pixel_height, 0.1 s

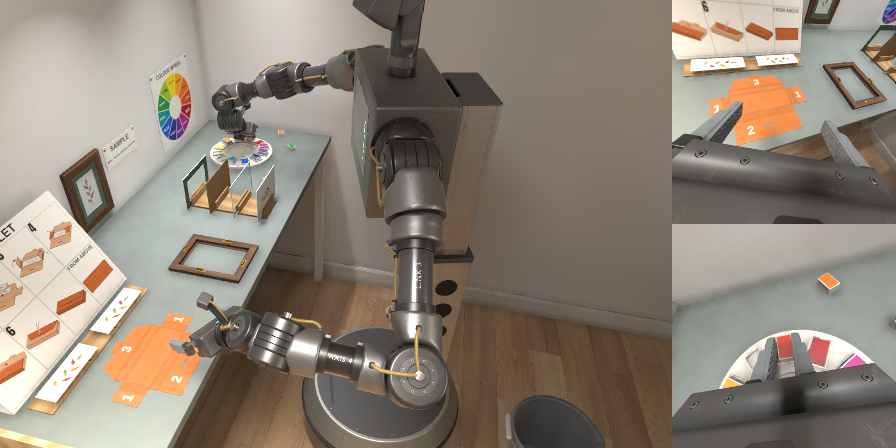R -315 921 1775, 17 66 74, 97 0 -23, 21. L -264 820 705, -65 54 53, 64 2 77, 110. Base. Camera 961, 2 61 80, 100 -3 0

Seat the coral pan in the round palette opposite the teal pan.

R248134039500500500515 L198327141
